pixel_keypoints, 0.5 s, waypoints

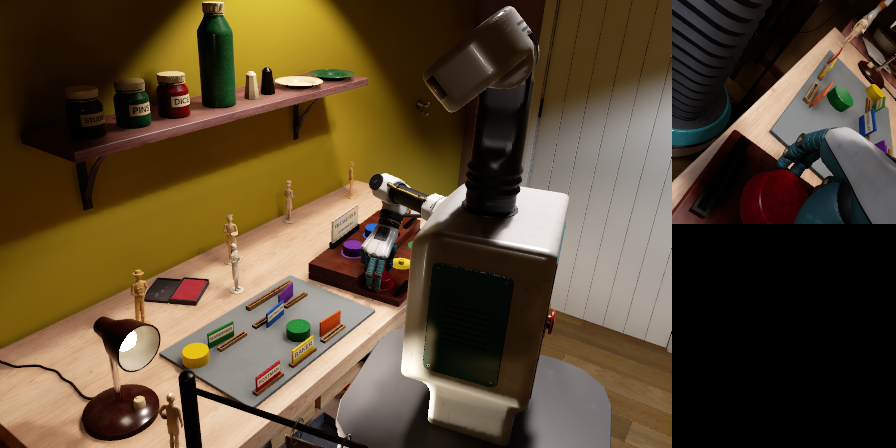R 119 143 1521, -4 91 41, -49 34 -80, 67, tips 15 6 124, 24 88 125, 6 88 125, -10 41 63, -21 39 58. Base. Camera 1684, 2 -91 -42

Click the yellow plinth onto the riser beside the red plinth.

R543505489549556493533579489t500500500i500500501m500500500r500499502l500501501 B500500500
